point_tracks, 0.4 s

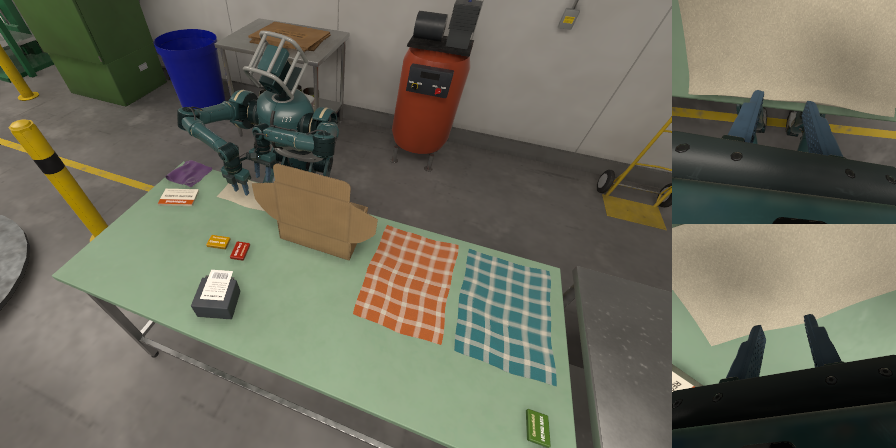R -408 -145 1432, 1 62 78, 90 34 -28, 44. L -331 -215 1503, -11 81 58, -90 -33 29, 44. Base. Camera 1857, 2 -68 -74
0: (233.5, 168.5, 1.338)
1: (234.4, 187.0, 1.441)
2: (246.6, 191.6, 1.423)
10: (261.3, 150.7, 1.433)
11: (255.9, 173.5, 1.512)
12: (267.7, 177.6, 1.493)
base: (0.000, 0.000, 0.000)

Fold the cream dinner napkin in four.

0: (237.0, 170.9, 1.336)
1: (237.1, 189.9, 1.437)
2: (250.4, 193.2, 1.424)
10: (258.3, 150.5, 1.444)
11: (252.8, 173.9, 1.517)
12: (265.5, 177.1, 1.504)
